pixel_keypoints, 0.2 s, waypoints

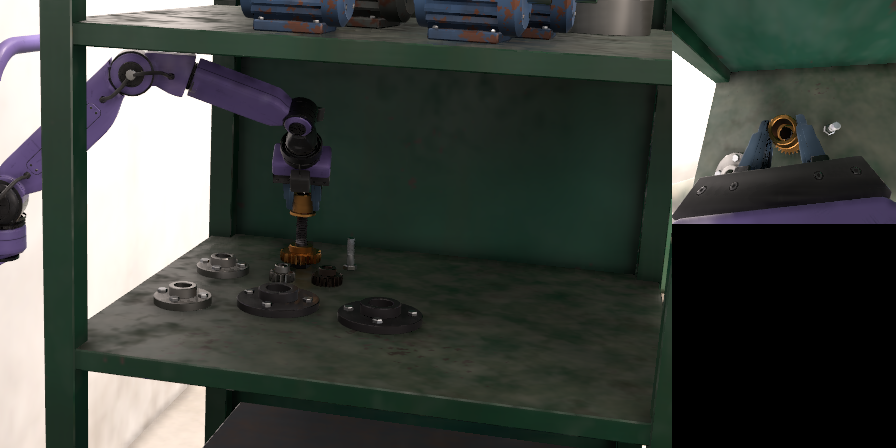R -57 -42 1953, 0 60 80, 100 6 -4, 35. Camera 1514, 5 -97 -23

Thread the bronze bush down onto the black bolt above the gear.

R465402500455466500478468501
